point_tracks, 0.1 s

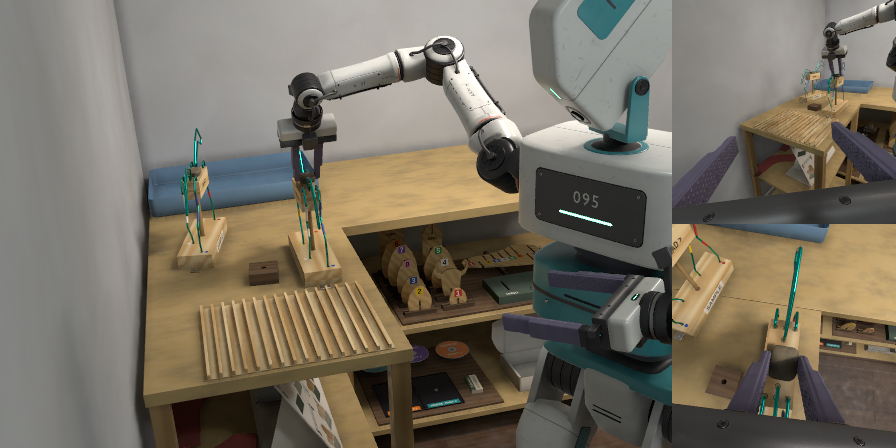R -70 -122 1876, -3 63 77, 98 -14 16, 37. L 293 111 1151, -73 -5 68, 64 -40 66, 128. Base. Camera 1639, -7 -93 -37
0: (305.9, 136.1, 1.783)
1: (293.8, 173.8, 1.871)
2: (317.4, 170.6, 1.881)
10: (613.9, 309.3, 1.069)
11: (557.3, 276.7, 1.200)
12: (509.5, 323.1, 1.102)
base: (0.000, 0.000, 0.000)

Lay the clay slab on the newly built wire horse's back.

0: (305.1, 137.4, 1.785)
1: (293.3, 174.9, 1.873)
2: (316.4, 171.8, 1.882)
